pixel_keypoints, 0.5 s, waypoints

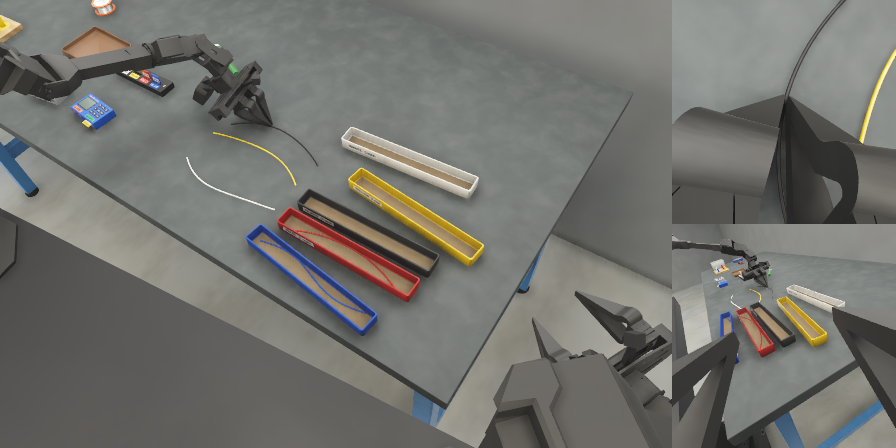R 277 111 702, -47 -61 64, 87 -46 20, 66. L -147 -215 1202, 61 64 48, -41 76 -50, 3. Camera 850, -9 -58 -81

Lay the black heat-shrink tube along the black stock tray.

R800748500694658500749608500 L384256459424326460428318457
